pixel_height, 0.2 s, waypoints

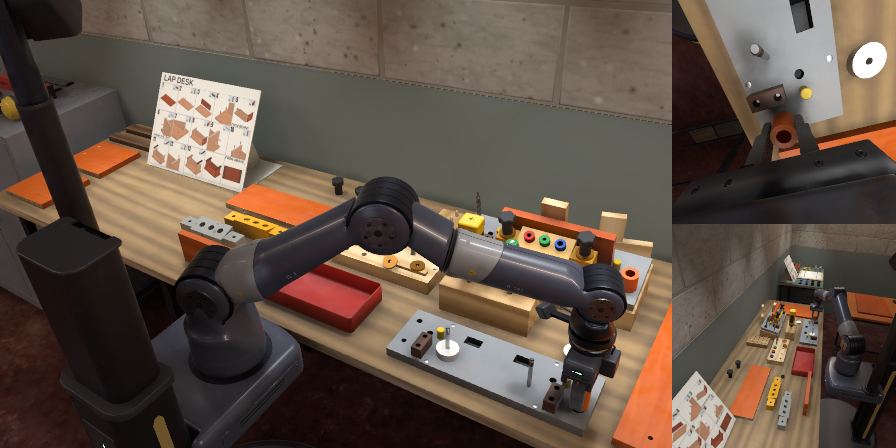R 338 846 714, 1 100 1, 57 -1 82, 31. Base. Camera 899, -5 55 84, 100 9 0

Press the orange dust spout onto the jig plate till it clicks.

R579398043499500500490 B500500500
